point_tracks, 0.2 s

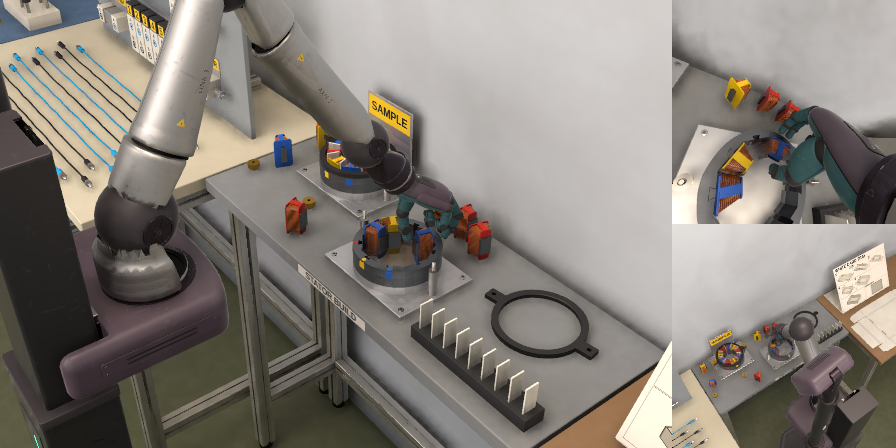R 156 14 1484, 2 81 59, 96 -17 20, 50, tips 15 14 124, 24 79 125, 7 79 125, -10 40 61, -22 40 55. Base. Camera 1806, -2 -81 -58
0: (427.4, 172.8, 1.414)
1: (405.6, 234.6, 1.477)
2: (443.6, 227.6, 1.491)
3: (0.015, 0.014, 0.124)
4: (0.024, 0.079, 0.125)
5: (0.007, 0.079, 0.125)
6: (-0.010, 0.040, 0.061)
7: (-0.022, 0.040, 0.055)
base: (0.000, 0.000, 0.000)

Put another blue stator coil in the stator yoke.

0: (427.4, 172.7, 1.414)
1: (405.6, 234.6, 1.478)
2: (443.6, 227.5, 1.491)
3: (0.015, 0.015, 0.124)
4: (0.024, 0.080, 0.125)
5: (0.007, 0.080, 0.125)
6: (-0.010, 0.041, 0.062)
7: (-0.021, 0.039, 0.058)
